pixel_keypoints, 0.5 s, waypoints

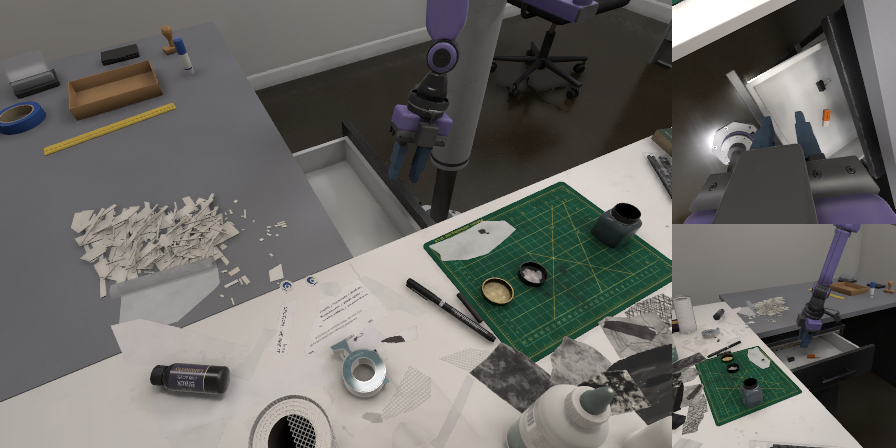R 131 -97 730, -19 79 58, -97 -6 -23, 32. Camera 691, -8 -65 -75

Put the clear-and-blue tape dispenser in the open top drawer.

R568361306584486261525473282
